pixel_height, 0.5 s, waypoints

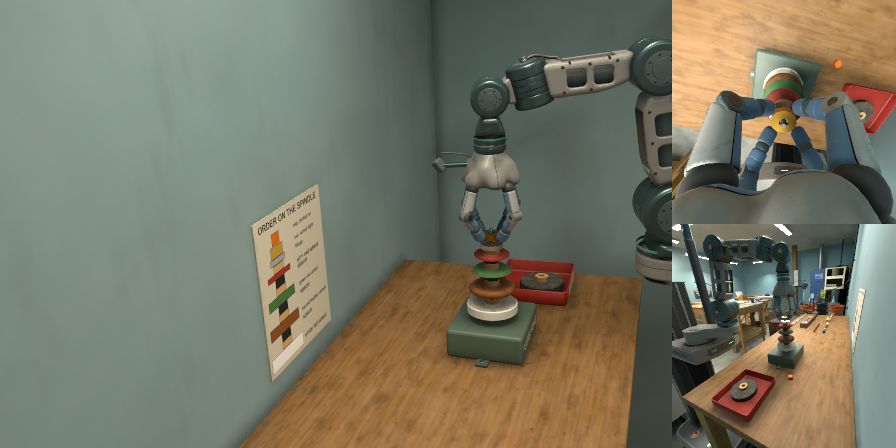R 263 480 1322, 0 100 0, 84 0 55, 38, tips 0 -29 156, 28 0 157, 0 28 157, -28 0 157. Base. Camera 724, -3 32 95, 100 8 0

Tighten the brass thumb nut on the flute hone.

R490230243500369500506t500498501i502500500m500503500r497500500 B500500500
